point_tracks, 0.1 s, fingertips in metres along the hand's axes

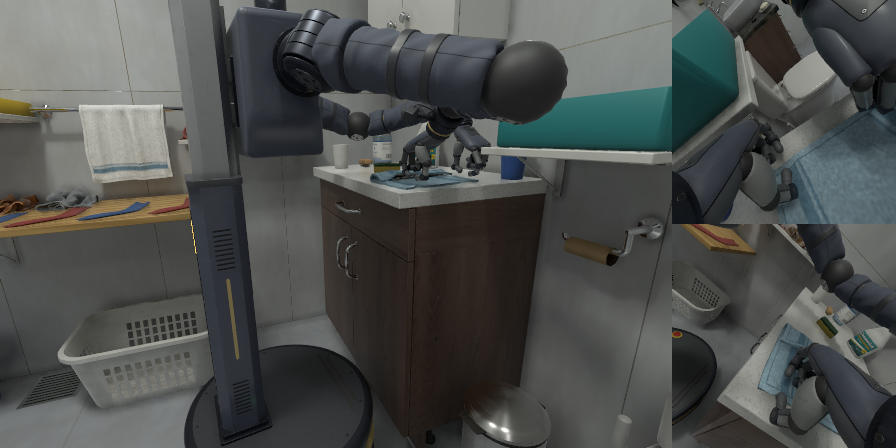R 201 -113 856, -1 94 35, -39 -33 86, 14, tips 17 26 106, 17 68 108, 6 44 74, -10 41 65, -21 40 59. L 359 -134 919, -1 94 35, -38 -33 86, 14, tips 18 -27 106, 17 -68 108, 6 -43 74, -10 -40 66, -22 -39 59. Base. Camera 1000, -3 -97 -26
0: (417.0, 131.6, 0.814)
1: (416.5, 180.9, 0.842)
2: (408.7, 178.1, 0.871)
3 thumb: (0.017, 0.026, 0.106)
4 index: (0.017, 0.068, 0.108)
5 middle: (0.006, 0.044, 0.074)
6 ring: (-0.010, 0.041, 0.065)
7 little: (-0.021, 0.040, 0.059)
10: (470.7, 130.2, 0.877)
11: (459.8, 173.7, 0.934)
12: (468.5, 176.1, 0.905)
13 thumb: (0.018, -0.027, 0.106)
14 index: (0.017, -0.068, 0.108)
15 middle: (0.006, -0.043, 0.074)
16 ring: (-0.010, -0.040, 0.066)
17 little: (-0.022, -0.039, 0.059)
base: (0.000, 0.000, 0.000)

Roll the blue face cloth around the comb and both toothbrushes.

0: (417.1, 132.0, 0.815)
1: (416.6, 181.4, 0.842)
2: (408.7, 178.5, 0.872)
6 ring: (-0.010, 0.041, 0.066)
7 little: (-0.021, 0.039, 0.059)
10: (470.8, 130.7, 0.877)
11: (459.8, 174.1, 0.934)
12: (468.6, 176.6, 0.905)
13 thumb: (0.017, -0.027, 0.106)
15 middle: (0.006, -0.044, 0.074)
17 little: (-0.021, -0.039, 0.059)
